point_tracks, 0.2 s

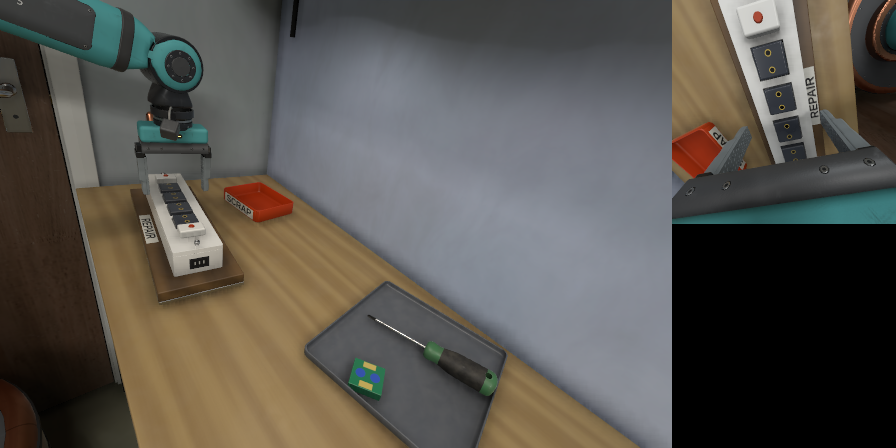R -322 -78 612, -19 87 45, -80 13 -58, 96. Camera 389, 19 -87 -45
0: (172.5, 124.2, 0.557)
1: (205.9, 183.2, 0.645)
2: (142.0, 186.3, 0.578)

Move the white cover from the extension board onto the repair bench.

0: (172.3, 126.5, 0.558)
1: (205.8, 185.0, 0.647)
2: (142.0, 188.4, 0.579)
